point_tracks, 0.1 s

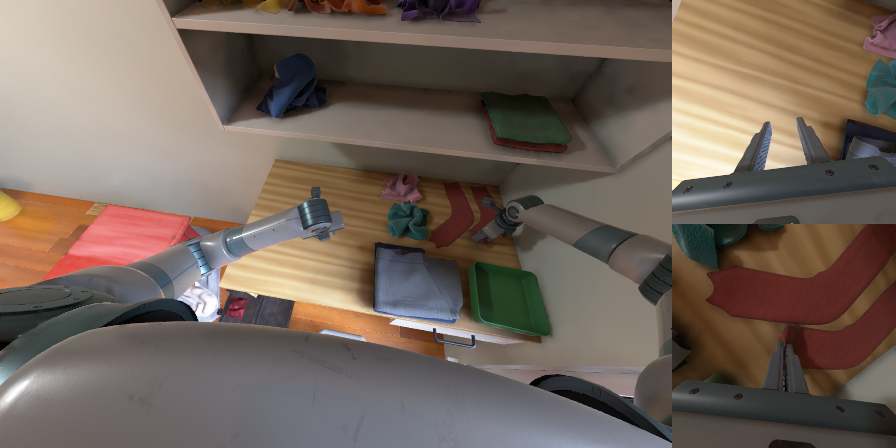R 570 52 901, 5 37 93, 80 -56 19, 3. L -36 33 792, 5 21 98, 96 -27 0, 45. Base. Head 10 58. Camera 1641, 0 -53 -85
0: (495.1, 225.2, 0.789)
1: (474.8, 237.7, 0.899)
2: (478.8, 234.3, 0.903)
10: (321.1, 225.7, 0.675)
11: (333.8, 229.9, 0.792)
12: (316.1, 234.8, 0.792)
base: (0.000, 0.000, 0.000)
head: (0.174, 1.013)

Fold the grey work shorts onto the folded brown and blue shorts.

0: (497.8, 223.5, 0.769)
1: (476.2, 233.6, 0.883)
2: (480.1, 230.5, 0.886)
10: (321.1, 225.6, 0.676)
11: (333.8, 229.9, 0.793)
12: (316.1, 234.8, 0.793)
